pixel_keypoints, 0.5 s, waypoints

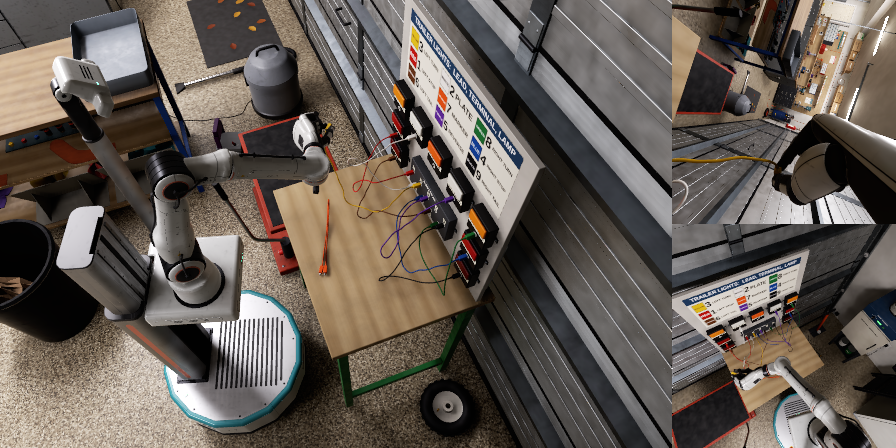R -31 -324 1648, 56 -46 69, -81 -47 35, 0, tips 21 53 176, 24 81 179, 9 63 90, -15 60 80, -31 60 72. Base. Camera 1564, -5 -53 -85

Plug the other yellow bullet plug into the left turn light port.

R494331510525341495523333501t502520493i503478492m500500500r500500500l501499501 B500500500
